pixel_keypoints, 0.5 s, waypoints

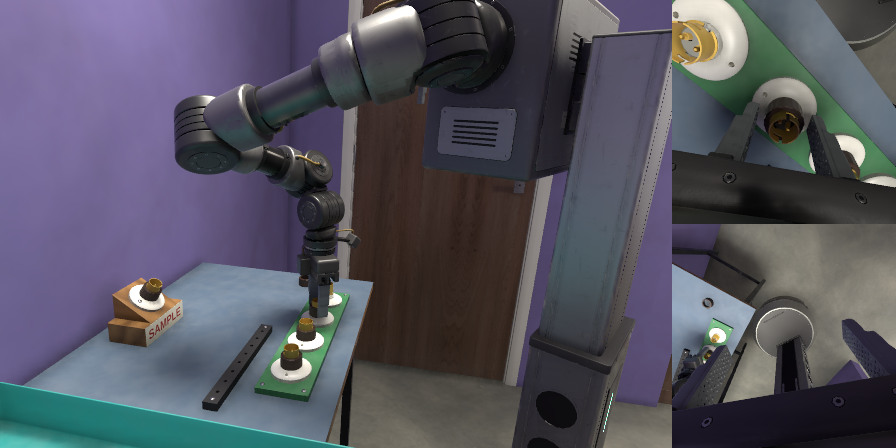R 189 -345 1182, -4 96 26, 84 -10 53, 110. L -38 172 912, -4 96 26, 35 26 -90, 49. Camera 453, 4 -96 -26

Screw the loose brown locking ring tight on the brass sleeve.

R571243500 L484540500498621535465619465
